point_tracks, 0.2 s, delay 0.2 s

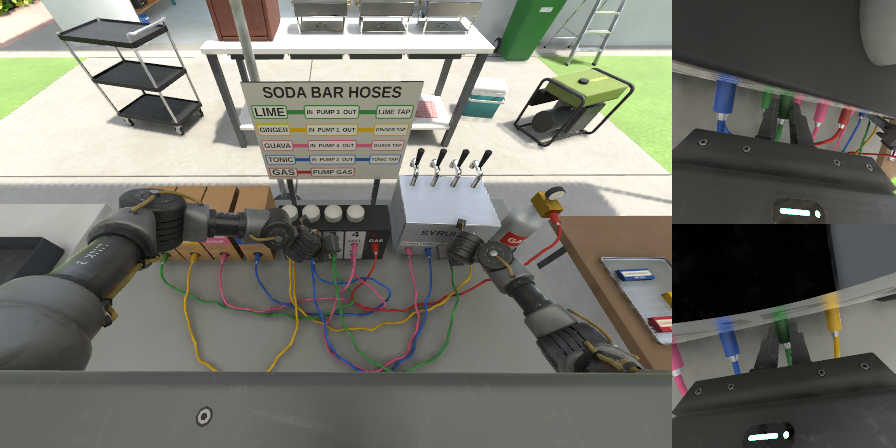R 400 107 873, 21 20 96, 98 -8 -20, 16. L -11 84 811, 37 16 91, 91 -24 -33, 16. Base. Head 0 54. Camera 823, 0 -58 -81
0: (456.2, 249.8, 0.758)
1: (442.1, 253.4, 0.877)
2: (453.0, 252.8, 0.869)
10: (315.6, 245.6, 0.701)
11: (336.8, 247.2, 0.805)
12: (326.8, 249.4, 0.817)
base: (0.000, 0.000, 0.000)
head: (0.003, 0.948)

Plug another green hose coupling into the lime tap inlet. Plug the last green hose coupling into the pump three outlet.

0: (456.1, 250.0, 0.758)
1: (440.1, 253.7, 0.877)
2: (454.6, 252.9, 0.868)
10: (315.2, 246.0, 0.700)
11: (338.1, 247.2, 0.802)
12: (324.8, 250.2, 0.818)
base: (-0.001, 0.000, 0.000)
